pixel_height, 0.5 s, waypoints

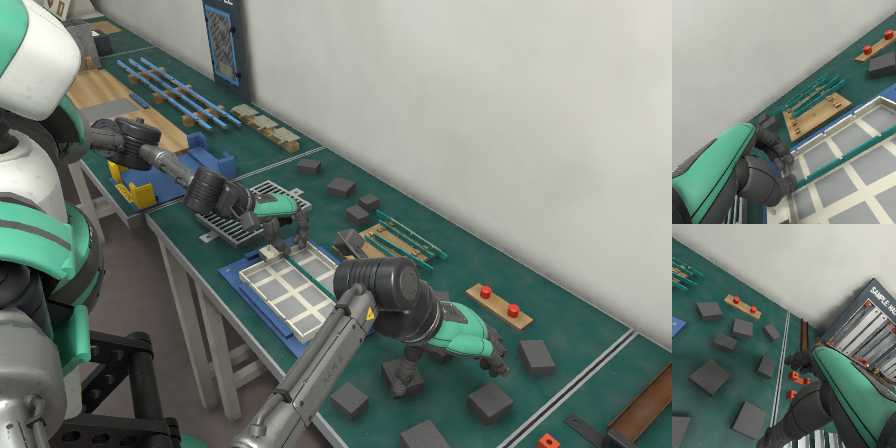R 120 527 426, 0 100 0, 91 0 41, 96, tips 15 -12 123, 21 106 124, 4 106 125, -13 107 122, -28 104 102. L -95 615 800, 20 98 10, -76 22 -61, 12, tips 15 -33 124, 24 -60 125, 6 -60 125, -10 -41 59, -22 -41 54. Base. Camera 670, -1 58 82, 100 2 0

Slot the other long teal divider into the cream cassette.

R440370142 L382213074494501513502t500501501i500499500m501498501r500500507l501502506 B500500500
